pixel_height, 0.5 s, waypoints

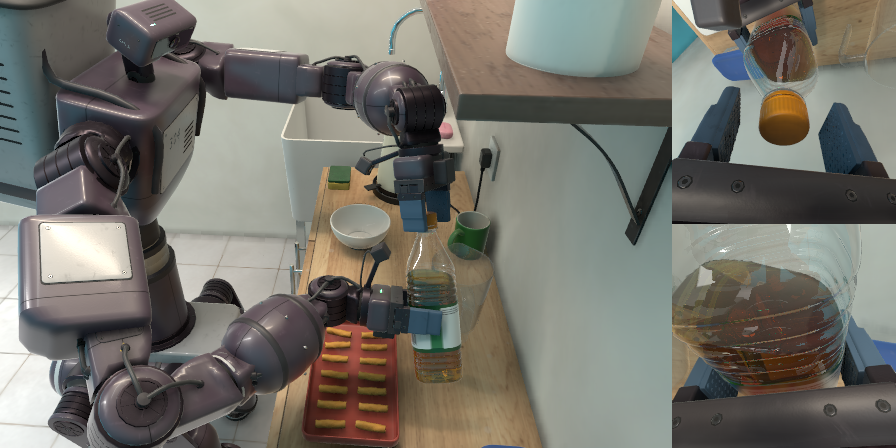R 160 591 592, 99 2 -14, -12 -42 -90, 76. L 147 449 659, 12 90 -42, 62 26 74, 68. Camera 761, 0 57 82, 100 0 0

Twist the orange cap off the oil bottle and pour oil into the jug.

R431311172501500500490 L426218312500500501462
